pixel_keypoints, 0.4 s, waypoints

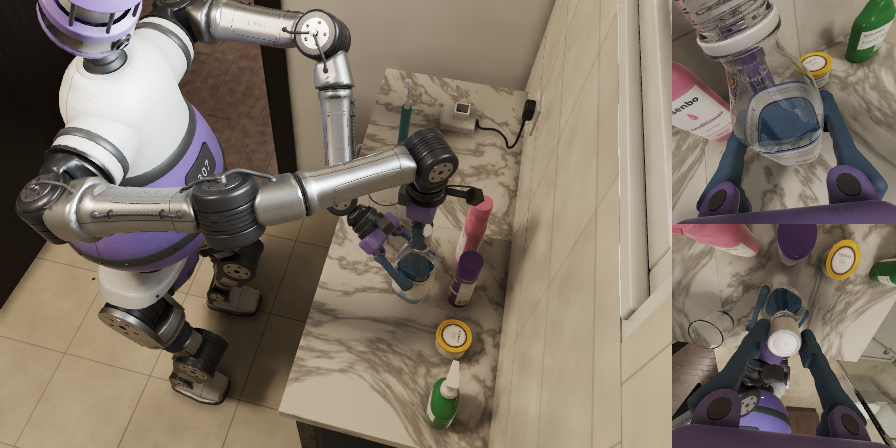R 159 15 1088, 6 57 82, -35 78 -52, 35. L 165 89 1195, 74 67 4, -59 67 -45, 78. Camera 1135, -1 -56 -83

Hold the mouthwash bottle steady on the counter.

R591457507587500505580529510 L536505500567588501590541499
